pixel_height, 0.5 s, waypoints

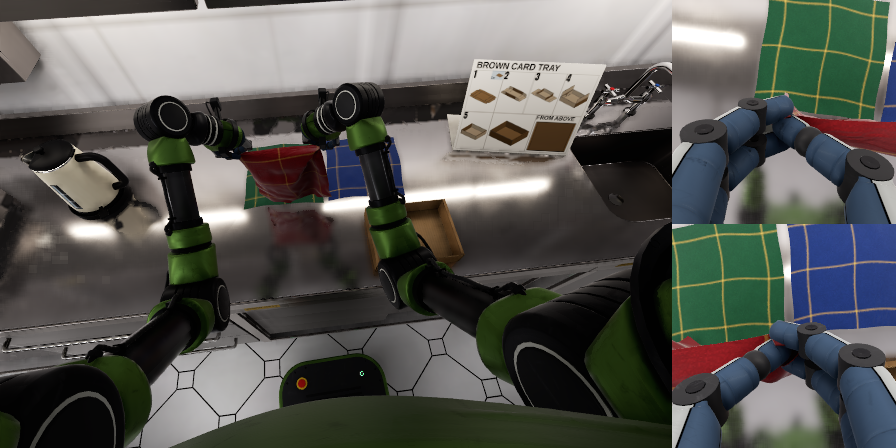R -36 587 563, -3 89 45, 100 0 8, 0, tips 0 -4 144, 12 0 145, -12 4 147. L -251 586 532, -6 89 44, 99 -1 15, 0, tips 0 1 143, 12 -3 147, -12 0 145. Base. Camera 873, 0 88 48, 100 0 0

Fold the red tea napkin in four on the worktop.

R321146275500500500501t500528481i500479487m500474485 L236155275499500501500t500475484i500525485m500519489 B500500500
